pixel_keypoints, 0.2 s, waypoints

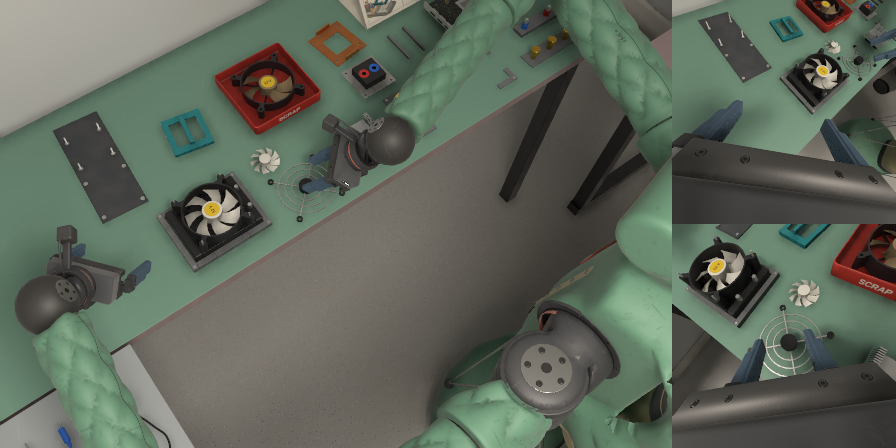R -46 -99 1474, -69 24 69, 16 -87 46, 54. L -382 61 1276, 17 -27 95, 97 24 -10, 110. Base. Camera 2127, 2 -46 -89

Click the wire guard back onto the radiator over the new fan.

R515400508471448509476406506 L243588500 B500500500
